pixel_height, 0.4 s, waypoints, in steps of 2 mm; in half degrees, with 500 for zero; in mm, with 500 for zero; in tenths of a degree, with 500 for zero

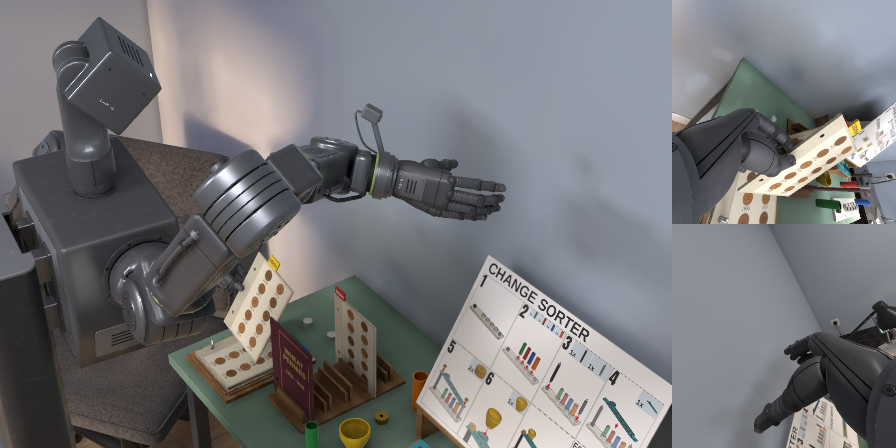R 178 813 1318, 81 27 52, 55 -5 -83, 81, tips 13 -10 103, 18 89 104, 3 90 105, -11 90 102, -24 88 86. L -204 1325 1751, 55 6 -83, -72 -48 -51, 0, tips 12 -33 104, 20 -44 105, 5 -44 105, -8 -34 48, -18 -34 44. Base. Camera 2208, -1 56 83, 100 2 0

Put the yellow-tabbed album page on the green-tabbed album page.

R473176697 L236299425465498551500t502482492i497508497m500508495r500500500l500500500 B500500500
